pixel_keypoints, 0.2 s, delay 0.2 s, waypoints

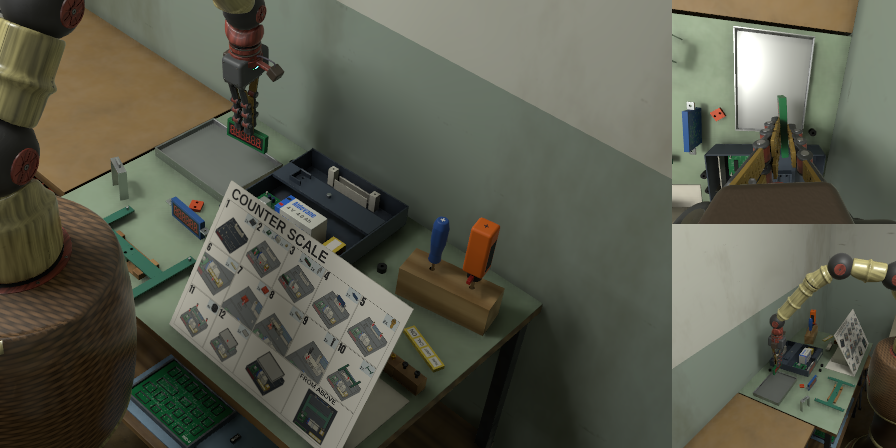R -186 -216 2086, -4 71 71, 59 -55 59, 11. Base. Camera 1367, 8 -75 -66

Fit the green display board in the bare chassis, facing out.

R411343436408419438416410437 B500500500
